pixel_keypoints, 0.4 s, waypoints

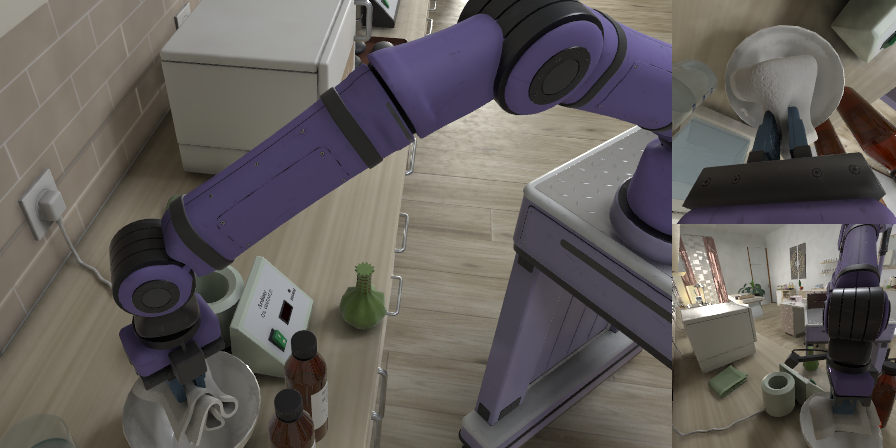R -178 183 737, 1 74 67, 81 -40 44, 13. Camera 772, 0 -74 -67

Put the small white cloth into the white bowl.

R340687563348783559367765555
